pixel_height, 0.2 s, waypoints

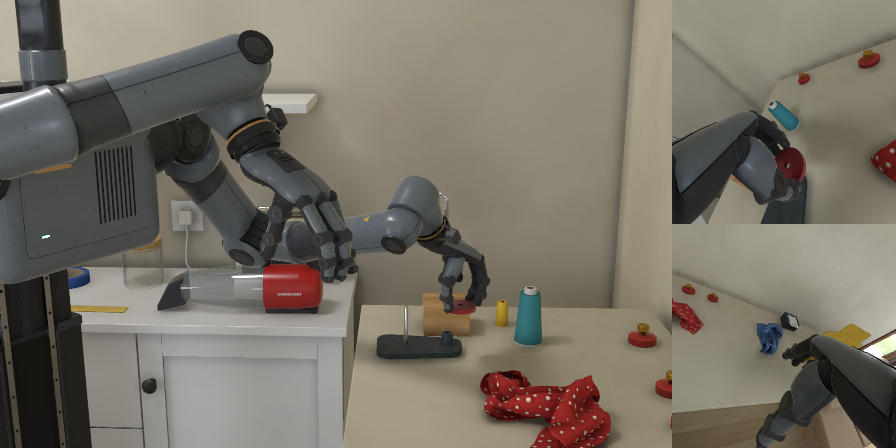R -40 290 981, 0 100 0, 80 0 -60, 96, tips 17 -13 122, 29 106 123, 6 107 125, -18 107 121. L 221 511 1443, 0 100 1, -79 0 -62, 46, tips 17 -14 123, 26 -77 125, 6 -77 124, -13 -42 57. Base. Camera 631, 0 25 97, 100 1 0

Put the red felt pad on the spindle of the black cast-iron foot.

R304256340500500500500 L436292127499494501485t501486498i499508499m500507498r500501501 B500500500
